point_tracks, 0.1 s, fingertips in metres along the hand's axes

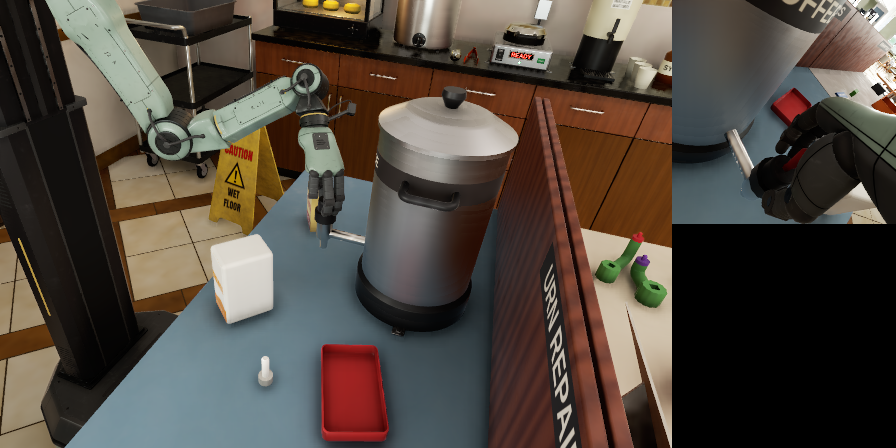R -22 -53 1022, -7 82 57, 26 56 -79, 49, tips 20 22 149, 31 90 150, 8 91 150, -14 49 80. Camera 726, 7 -82 -56
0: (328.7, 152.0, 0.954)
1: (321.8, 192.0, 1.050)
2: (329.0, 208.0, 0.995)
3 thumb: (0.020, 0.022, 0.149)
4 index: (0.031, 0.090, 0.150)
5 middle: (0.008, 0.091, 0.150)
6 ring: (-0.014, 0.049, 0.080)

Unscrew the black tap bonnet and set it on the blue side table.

0: (328.9, 152.3, 0.955)
1: (322.9, 194.4, 1.042)
2: (328.2, 206.0, 1.003)
3 thumb: (0.020, 0.033, 0.149)
4 index: (0.031, 0.080, 0.150)
5 middle: (0.008, 0.080, 0.150)
